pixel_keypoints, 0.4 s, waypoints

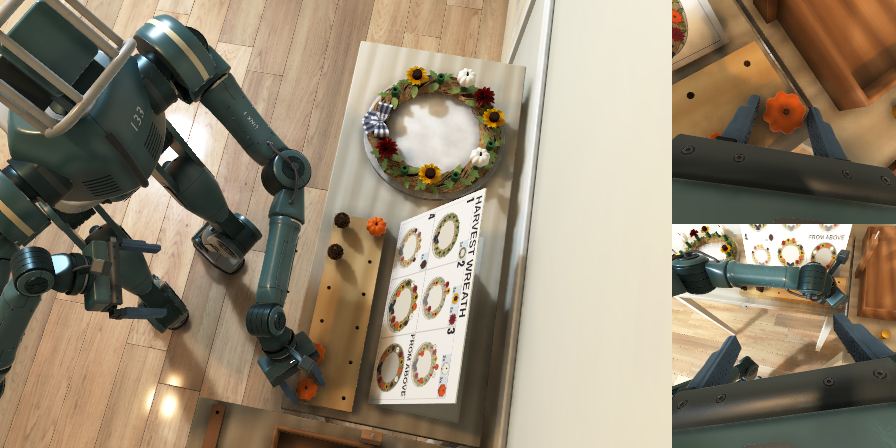R -318 99 1265, 77 12 63, 18 91 -39, 110. L -61 340 1482, 35 75 56, -83 52 -19, 56. Base. Camera 2336, -2 -36 -93

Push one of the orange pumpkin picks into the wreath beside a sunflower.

R253575500 L447687500456757501484729500
